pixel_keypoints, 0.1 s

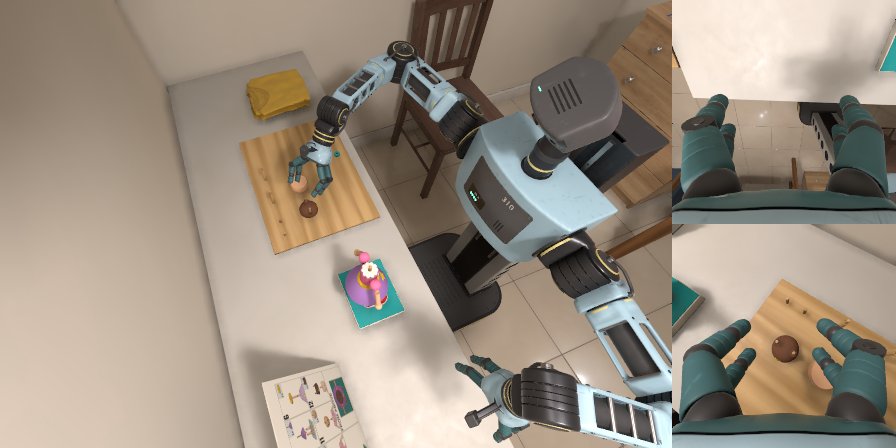R -88 -115 958, -36 83 42, -82 -50 28, 68, tips 19 -42 131, 19 42 131, -19 42 131, -19 -42 131. L 297 341 644, 2 46 89, -39 -82 43, 112, tips 19 66 131, 19 -66 131, -19 -66 131, -19 66 131. Base. Camera 945, -2 -46 -89

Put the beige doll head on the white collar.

R477382548472446551452419558t500499500i500502500m500501500r500499500 L677757500630706500669809500 B500500500
